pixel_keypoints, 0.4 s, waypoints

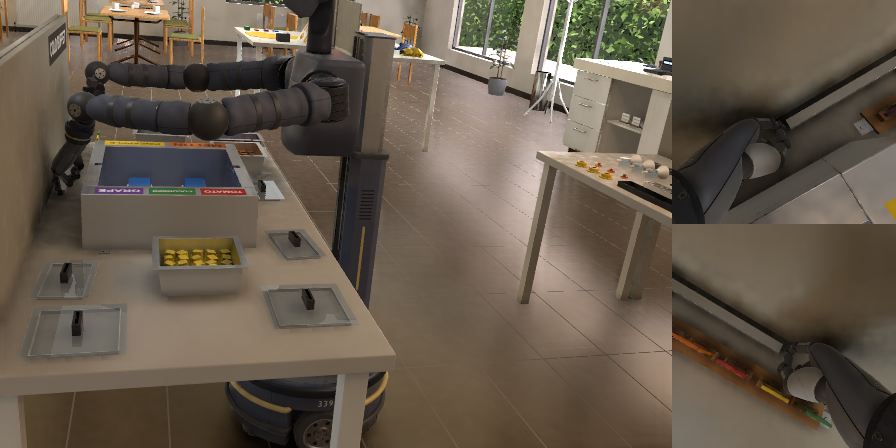R -744 -239 2090, 37 90 23, -90 41 -15, 0, tips 32 78 94, 28 109 122, 5 40 64, -10 37 59, -22 37 54. L -643 -97 1730, 27 75 60, 92 -38 6, 0, tips 33 -78 95, 29 -109 122, 5 -40 64, -10 -37 58, -22 -37 54. Base. Camera 576, 9 -94 -34

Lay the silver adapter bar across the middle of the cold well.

R239330493261383494255387494t500500500i500501500m500500500r500500500l500500500 L224382509251437508244442508t499500500i500501500m500500500r500500501l500500500 B500500500
